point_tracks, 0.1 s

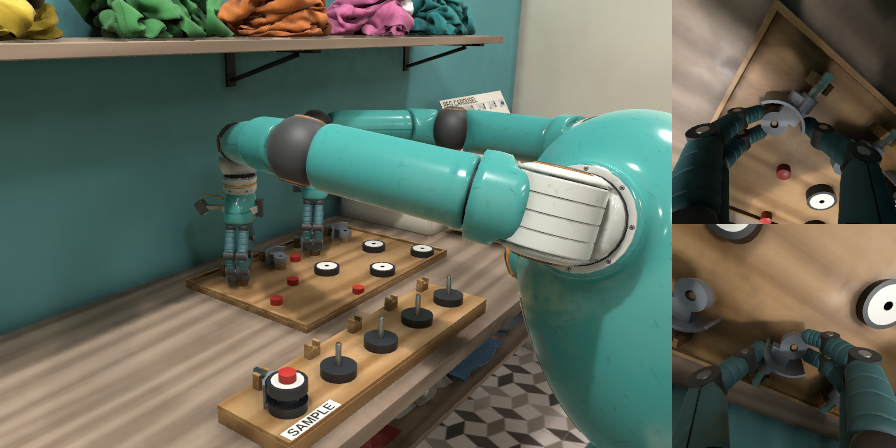R -43 31 1326, 0 96 29, -10 29 -95, 35, tips 0 -26 146, 12 26 147, -12 26 147. L -173 81 1168, -1 95 30, 10 -30 95, 35, tips 0 27 146, 12 -27 147, -12 -25 147. Base. Camera 468, 1 -95 -30
0: (314.3, 182.4, 1.291)
1: (316.3, 233.8, 1.352)
2: (313.0, 241.9, 1.299)
3: (0.000, -0.026, 0.146)
4: (0.012, 0.026, 0.147)
5: (-0.012, 0.026, 0.147)
10: (239.7, 204.3, 1.131)
11: (245.7, 261.0, 1.194)
12: (238.6, 271.9, 1.141)
13: (0.000, 0.027, 0.146)
14: (0.012, -0.027, 0.147)
15: (-0.012, -0.025, 0.147)
base: (0.000, 0.000, 0.000)

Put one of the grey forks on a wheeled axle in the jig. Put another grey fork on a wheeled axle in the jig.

0: (314.4, 182.5, 1.291)
1: (315.9, 235.0, 1.344)
2: (313.6, 240.6, 1.308)
3: (0.000, -0.005, 0.138)
4: (0.012, 0.011, 0.142)
5: (-0.012, 0.009, 0.141)
10: (239.7, 204.4, 1.131)
11: (244.7, 262.6, 1.186)
12: (239.7, 270.3, 1.149)
13: (0.000, 0.005, 0.138)
14: (0.012, -0.011, 0.142)
15: (-0.012, -0.010, 0.142)
